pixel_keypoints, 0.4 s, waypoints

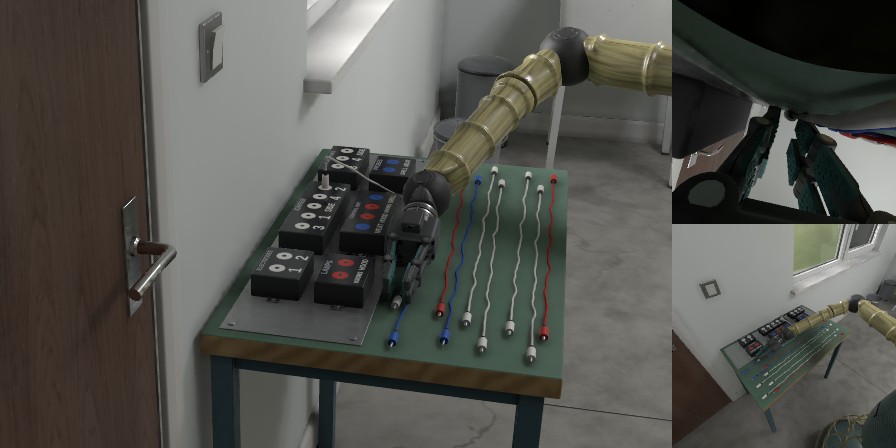R 100 96 1703, -26 64 -73, 96 13 -23, 20. Camera 802, 2 -92 -40

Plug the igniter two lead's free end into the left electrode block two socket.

R576519501555591500567594503
